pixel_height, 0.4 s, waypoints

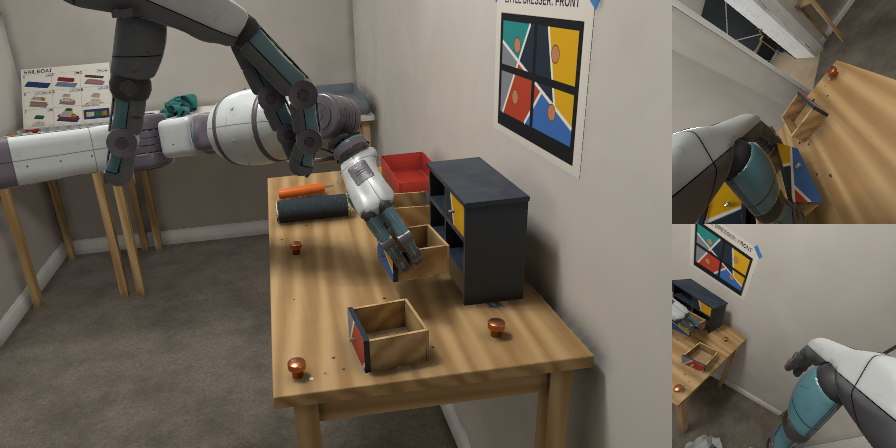R -110 122 458, 0 100 0, 99 0 10, 119, tips 21 -14 152, 30 130 154, 6 130 155. L 72 432 940, 41 91 9, -20 0 98, 94, tips 22 -1 154, 30 -115 155, 6 -116 154. Base. Camera 536, -3 38 93, 100 7 0

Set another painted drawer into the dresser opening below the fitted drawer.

R208156414t500500500 L405242107501500500485t500467499i499521501m500511499 B500500500
